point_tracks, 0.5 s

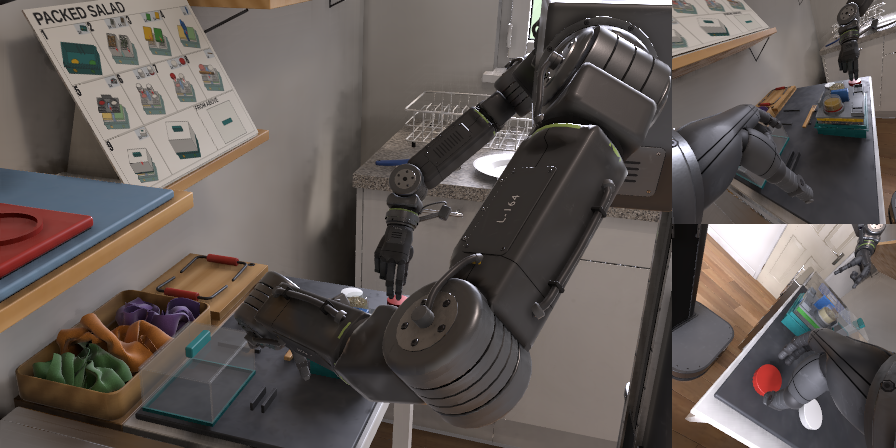R 122 122 1414, -1 93 36, -33 34 -88, 48, tips 12 9 105, 20 70 106, 5 69 106, -8 34 56, -18 32 50. L -63 173 1019, 22 74 63, 43 51 -74, 61, tips 12 11 103, 13 -89 104, 5 -37 63, -8 -34 55, -18 -33 49. Base. Camera 684, 1 -93 -37
0: (400.6, 228.2, 1.371)
1: (402.3, 278.7, 1.444)
2: (393.5, 293.4, 1.384)
3: (0.012, 0.009, 0.105)
4: (0.020, 0.070, 0.106)
5: (0.005, 0.069, 0.106)
6: (-0.008, 0.034, 0.056)
7: (-0.018, 0.032, 0.050)
10: (265.9, 288.6, 0.943)
11: (301.1, 366.8, 0.989)
12: (278.9, 329.6, 1.049)
13: (0.012, 0.011, 0.103)
14: (0.013, -0.089, 0.104)
15: (0.005, -0.037, 0.063)
16: (-0.008, -0.034, 0.055)
17: (-0.018, -0.033, 0.049)
base: (0.000, 0.000, 0.000)

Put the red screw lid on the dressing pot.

0: (399.2, 241.5, 1.378)
1: (401.5, 290.1, 1.456)
2: (391.8, 306.9, 1.390)
3: (0.012, 0.005, 0.105)
4: (0.020, 0.073, 0.106)
5: (0.005, 0.073, 0.106)
7: (-0.017, 0.032, 0.050)
10: (265.8, 288.7, 0.942)
11: (301.0, 366.8, 0.989)
12: (278.9, 329.6, 1.049)
13: (0.012, 0.010, 0.104)
